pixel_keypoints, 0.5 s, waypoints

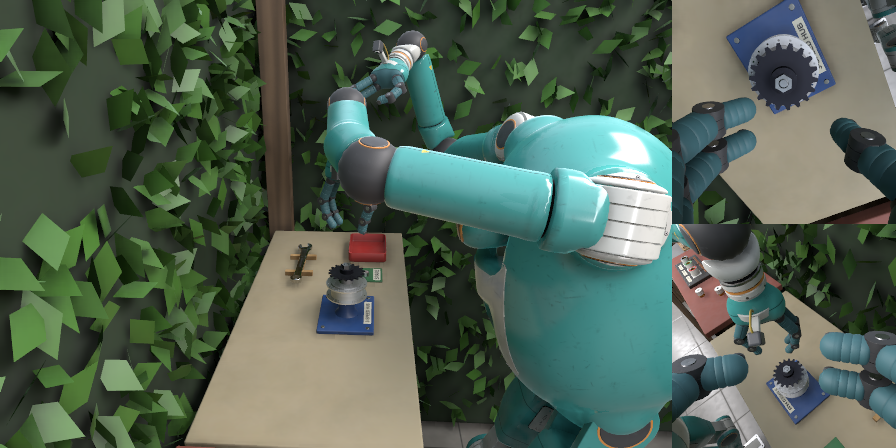R 71 -262 1197, -48 71 -52, -77 -5 63, 40, tips 0 -29 130, 12 28 130, -12 28 130. L 21 -4 1119, 0 93 37, 81 22 -54, 47, tips 0 39 146, 12 -26 147, -12 -26 147. Base. Camera 652, -1 -92 -39

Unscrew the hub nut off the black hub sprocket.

R529330523504383542488380553t500499500i500500500m500500500 L509431510518518516501512503t500483499i500509498m500509498 B500500500
